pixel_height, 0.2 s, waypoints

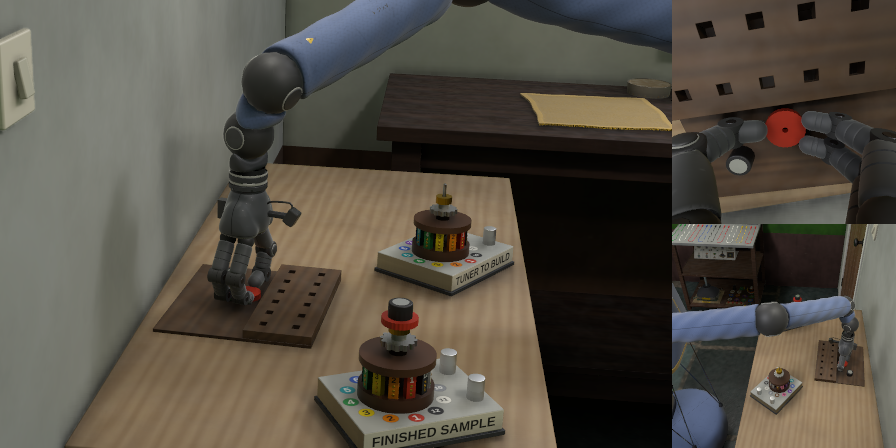R -117 706 1642, 0 100 0, -37 0 -93, 36, tips 0 -30 159, 15 28 160, -15 28 160. Base. Camera 718, 1 33 94, 100 -4 0

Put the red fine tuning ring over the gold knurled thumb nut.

R248281032500500500485t500505499i500496498m500496499 B500500500
